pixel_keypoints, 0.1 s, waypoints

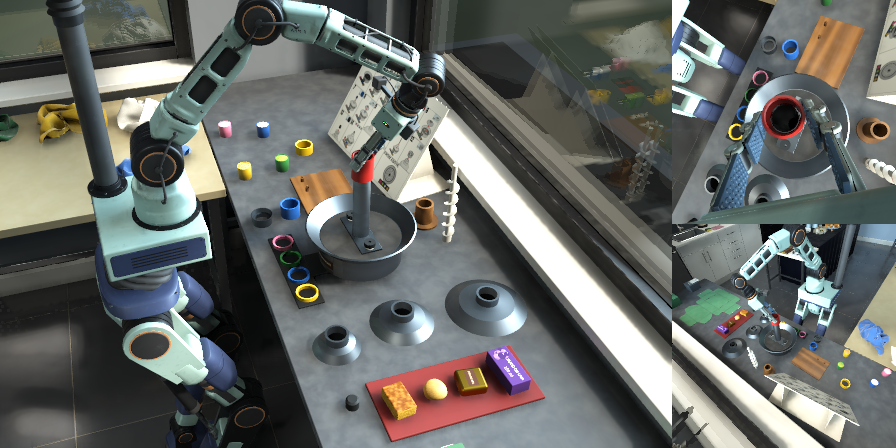R 66 -154 1673, -43 51 75, 55 -51 66, 51. Base. Camera 1971, 0 -79 -62

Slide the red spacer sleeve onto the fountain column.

R552366510521423512535404508 B500500500
